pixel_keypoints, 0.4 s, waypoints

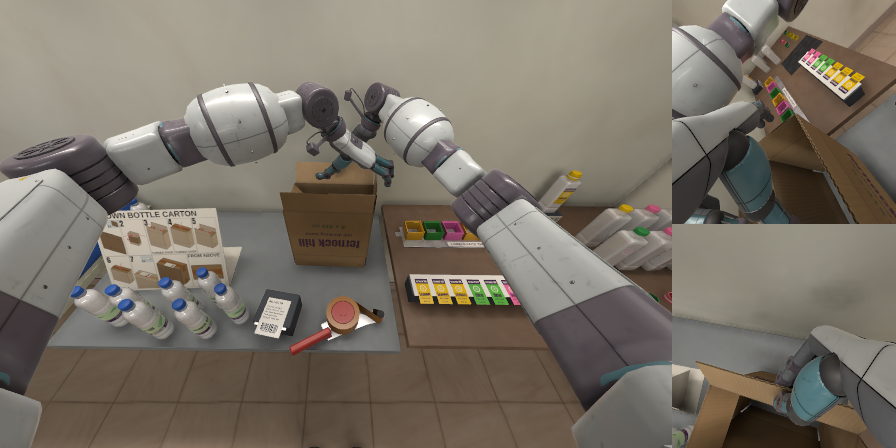R 11 -195 798, -50 86 3, 1 -3 100, 0, tips 22 43 152, 32 61 154, 9 61 153. L 52 -126 682, -8 50 86, -100 -7 -5, 119, tips 21 44 130, 30 -160 130, 6 -160 131. Base. Head 0 46. Camera 1531, 0 -70 -72

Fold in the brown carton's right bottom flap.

R519373500502416499502418499t501526490i497485493m499493497 L514398512481435495524447519t501500500i500499499 B500500501 E501500
